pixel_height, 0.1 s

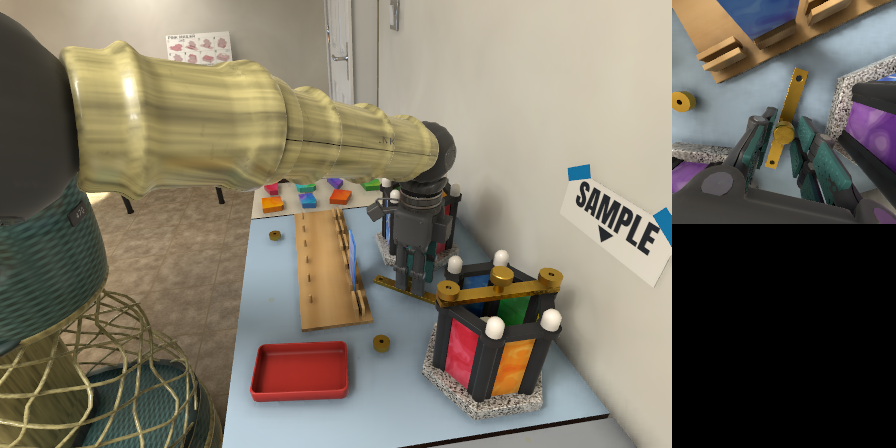R 115 439 512, 0 100 0, 54 1 84, 29. Camera 480, -3 53 85, 100 5 0

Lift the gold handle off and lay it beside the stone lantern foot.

R414275041500500500507
